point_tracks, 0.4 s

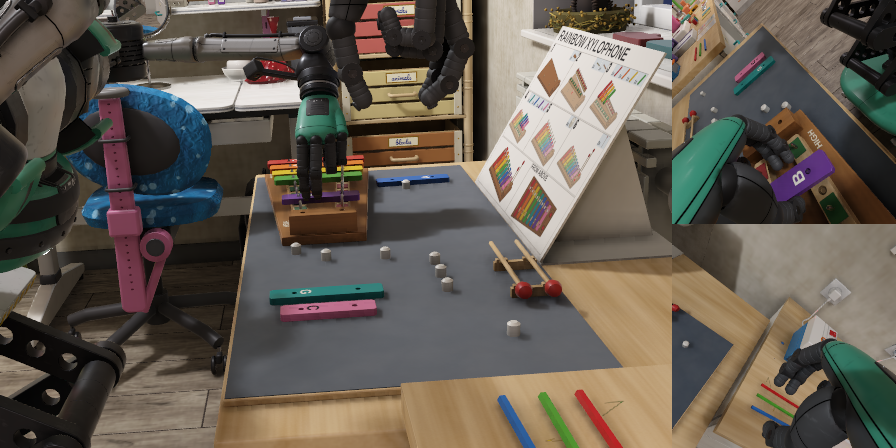R 46 -103 680, 5 95 29, 100 -6 3, 36, tips 15 21 124, 24 73 125, 6 72 125, -10 40 66, -21 39 60. L -36 -56 1336, 4 96 29, 0 -29 96, 35, tips 15 -22 124, 24 -72 125, 6 -72 125, -10 -40 65, -22 -40 58. Camera 403, -5 -95 -29
0: (389.8, -74.6, 0.645)
1: (358.6, 91.3, 0.679)
2: (431.1, 87.1, 0.681)
3: (0.015, 0.021, 0.124)
4: (0.024, 0.073, 0.125)
5: (0.006, 0.072, 0.125)
6: (-0.010, 0.040, 0.066)
7: (-0.021, 0.039, 0.060)
10: (307.5, 107.2, 1.301)
11: (311.8, 181.4, 1.362)
12: (310.8, 190.6, 1.309)
13: (0.015, -0.022, 0.124)
14: (0.024, -0.072, 0.125)
15: (0.006, -0.072, 0.125)
16: (-0.010, -0.040, 0.065)
17: (-0.022, -0.040, 0.058)

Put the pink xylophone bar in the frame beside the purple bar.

0: (389.7, -74.8, 0.645)
1: (358.6, 91.3, 0.679)
2: (431.1, 87.0, 0.681)
3: (0.015, 0.022, 0.124)
4: (0.024, 0.072, 0.125)
7: (-0.021, 0.040, 0.060)
10: (307.5, 90.3, 1.222)
11: (311.9, 169.8, 1.284)
12: (311.2, 179.1, 1.230)
15: (0.006, -0.073, 0.125)
17: (-0.021, -0.039, 0.059)
